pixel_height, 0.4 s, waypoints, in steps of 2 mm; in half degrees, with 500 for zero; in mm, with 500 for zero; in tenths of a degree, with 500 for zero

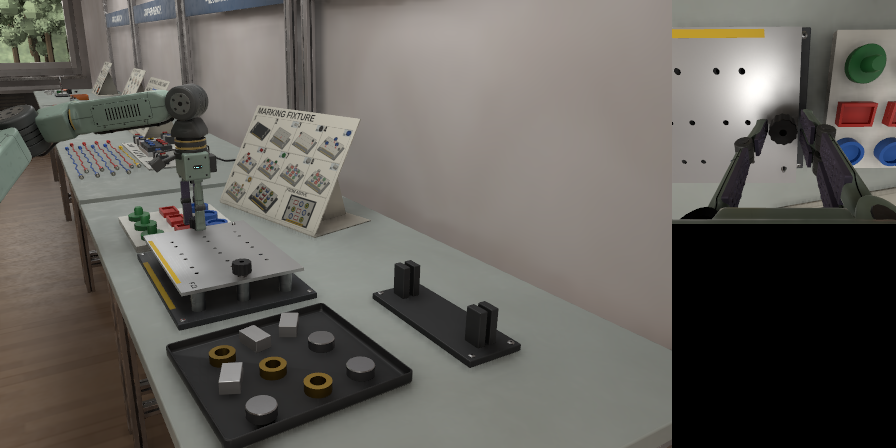R -299 363 1149, 0 100 0, -47 0 88, 41. Base. Camera 1305, 0 31 95, 100 0 0

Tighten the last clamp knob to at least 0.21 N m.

R196217471500398500500 B500500500
